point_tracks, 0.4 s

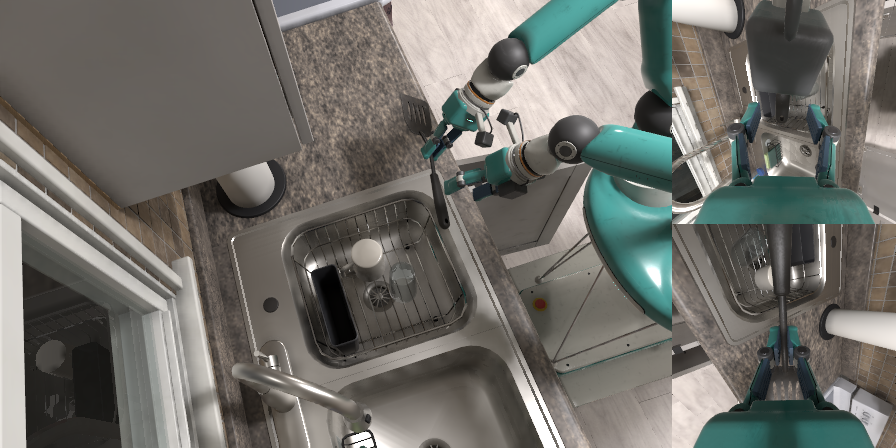R 195 -148 1101, -48 61 63, -86 -16 -49, 8. L 238 -62 998, -50 27 82, 86 14 48, 60. Camera 1138, -13 -43 -89
0: (467.6, 106.3, 1.026)
1: (435.7, 151.9, 1.108)
2: (425.2, 148.8, 1.095)
10: (514.3, 165.9, 0.900)
11: (479.8, 192.9, 1.017)
12: (447.4, 185.4, 0.978)

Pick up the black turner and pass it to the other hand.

0: (469.1, 107.2, 1.024)
1: (435.3, 152.7, 1.103)
2: (427.8, 150.4, 1.093)
10: (512.8, 166.2, 0.902)
11: (477.9, 192.7, 1.019)
12: (445.7, 184.3, 0.981)
